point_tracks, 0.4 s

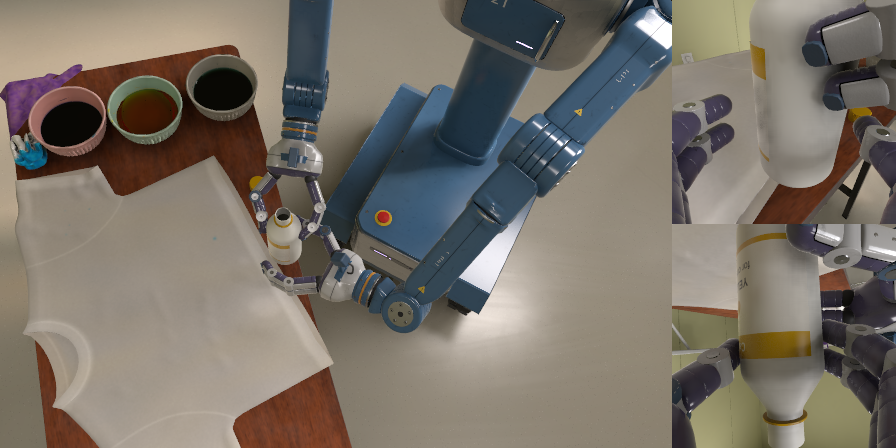R -85 7 1103, -15 99 6, 99 15 -3, 49, tips 0 -35 145, 12 31 146, -12 31 146. L -90 44 1146, -88 -39 27, 47 -77 43, 87, tips 0 60 146, 12 -45 147, -12 -45 148. Camera 1886, 7 -41 -91
0: (294.8, 155.6, 1.096)
1: (263.9, 223.9, 1.104)
2: (304.9, 230.1, 1.102)
3: (0.000, -0.035, 0.145)
4: (0.012, 0.031, 0.146)
5: (-0.012, 0.031, 0.146)
10: (344.3, 276.9, 1.114)
11: (298.6, 224.4, 1.169)
12: (267.1, 273.1, 1.123)
13: (0.000, 0.060, 0.146)
14: (0.012, -0.045, 0.147)
15: (-0.012, -0.045, 0.148)

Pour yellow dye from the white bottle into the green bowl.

0: (294.2, 154.1, 1.098)
1: (266.2, 222.3, 1.105)
2: (298.1, 227.9, 1.103)
3: (0.000, -0.003, 0.134)
4: (0.012, 0.004, 0.138)
5: (-0.012, 0.005, 0.138)
10: (348.8, 278.5, 1.109)
11: (306.6, 220.3, 1.170)
12: (267.7, 279.8, 1.114)
13: (0.000, 0.065, 0.146)
14: (0.012, -0.063, 0.146)
15: (-0.012, -0.063, 0.147)
